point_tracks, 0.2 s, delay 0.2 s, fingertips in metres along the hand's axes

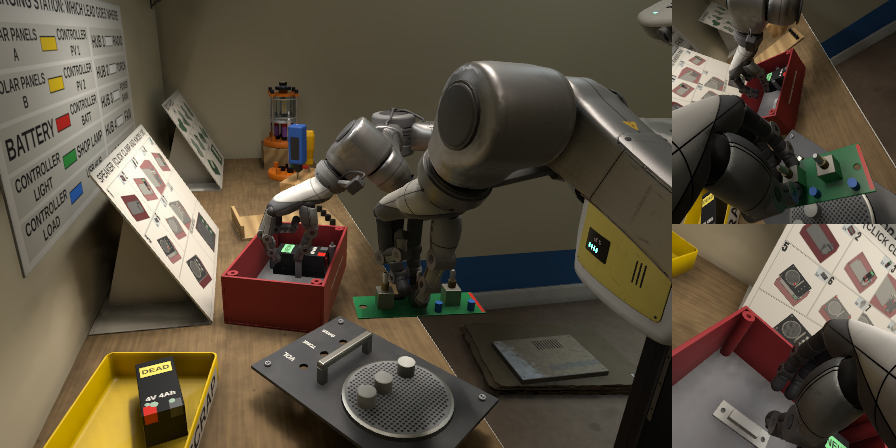R -85 54 854, -9 93 36, -100 -10 -1, 20, tips 16 33 134, 25 70 135, 6 70 135, -11 43 71. L 89 72 530, -2 93 36, 40 34 -85, 9, tips 17 -38 133, 26 -65 135, 7 -61 134, -11 -46 60. Base. Camera 1271, 2 -93 -36
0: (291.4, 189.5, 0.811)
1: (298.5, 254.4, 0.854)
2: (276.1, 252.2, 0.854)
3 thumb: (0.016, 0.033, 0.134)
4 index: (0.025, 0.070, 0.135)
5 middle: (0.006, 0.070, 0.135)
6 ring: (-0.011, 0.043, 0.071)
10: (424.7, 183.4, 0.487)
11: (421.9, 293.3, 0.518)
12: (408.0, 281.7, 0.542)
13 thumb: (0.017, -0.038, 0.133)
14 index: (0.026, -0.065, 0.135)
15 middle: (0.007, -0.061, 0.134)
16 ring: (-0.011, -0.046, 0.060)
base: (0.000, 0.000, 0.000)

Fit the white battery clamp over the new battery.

0: (292.5, 210.6, 0.815)
1: (298.7, 274.1, 0.859)
2: (276.4, 271.0, 0.861)
3 thumb: (0.015, 0.032, 0.134)
4 index: (0.025, 0.069, 0.135)
5 middle: (0.007, 0.070, 0.135)
6 ring: (-0.011, 0.043, 0.072)
10: (424.8, 183.5, 0.487)
11: (419.8, 291.6, 0.522)
12: (410.1, 283.4, 0.539)
13 thumb: (0.012, -0.055, 0.127)
14 index: (0.023, -0.049, 0.129)
